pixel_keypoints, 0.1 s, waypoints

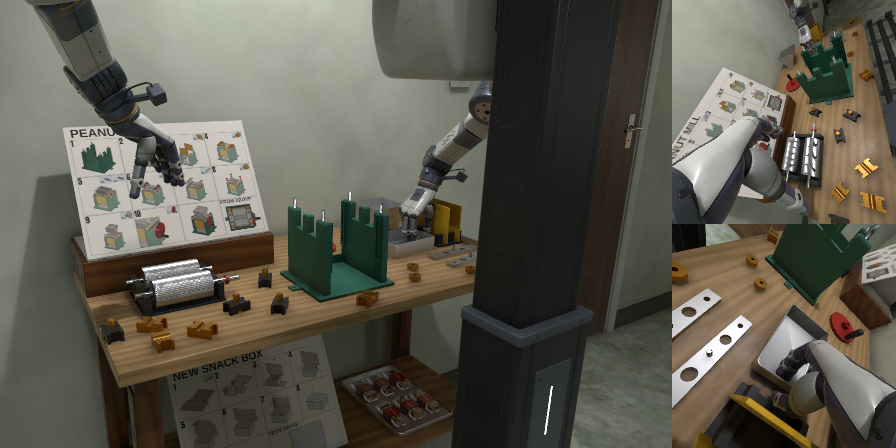R 239 37 1543, 13 92 37, -79 32 -52, 22, tips 15 28 124, 23 66 125, 6 65 125, -10 40 66, -22 39 60. L -325 -70 994, -2 96 28, -38 25 -89, 96, tips 15 12 123, 21 -106 124, 4 -106 125, -13 -107 122, -28 -104 102. Base. Camera 1261, 1 -96 -28

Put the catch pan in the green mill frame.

R580460500587515498578522501t500506500i500495500m500495500r500500500l500500501 L317342499301451500342432500 B500500500
